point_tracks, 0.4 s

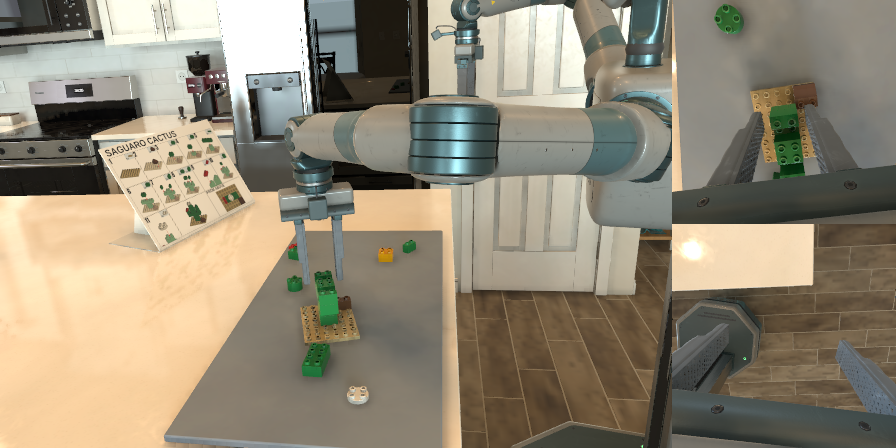R 375 -346 1608, 7 94 34, 36 -35 87, 128. L -24 93 1034, 8 94 34, 99 -11 9, 49. Base. Camera 537, -7 -94 -35
0: (465.6, 59.5, 1.567)
1: (461.2, 107.1, 1.544)
2: (469.2, 98.8, 1.672)
10: (316.1, 212.0, 0.993)
11: (340.4, 270.9, 1.037)
12: (303.2, 275.5, 1.031)
base: (0.000, 0.000, 0.000)

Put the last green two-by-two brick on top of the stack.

0: (465.9, 59.5, 1.567)
1: (461.5, 107.0, 1.544)
2: (469.4, 98.8, 1.672)
10: (312.5, 195.5, 1.001)
11: (336.8, 254.8, 1.045)
12: (299.8, 259.0, 1.039)
